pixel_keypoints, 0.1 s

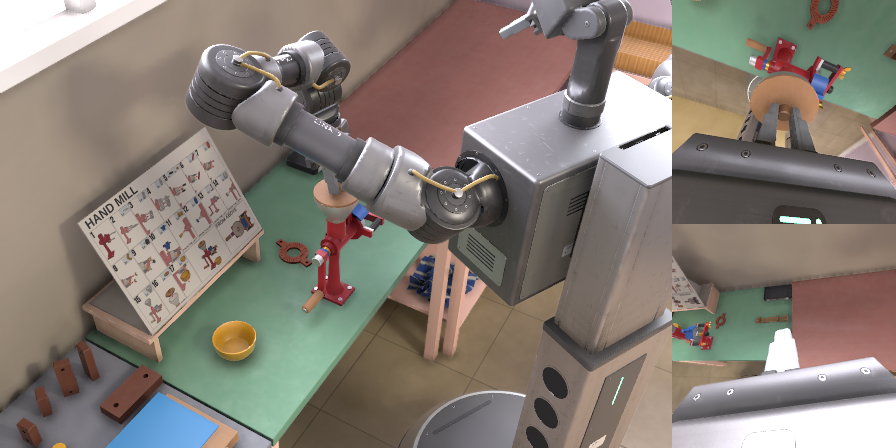R 384 -432 1722, -71 31 64, 36 -61 70, 0. L 0 -79 1520, 17 79 58, 40 -60 70, 17. Base. Camera 1908, 0 -76 -65

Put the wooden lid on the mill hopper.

R715174500667217499669209501 L488362500504429503495450497 B500500500
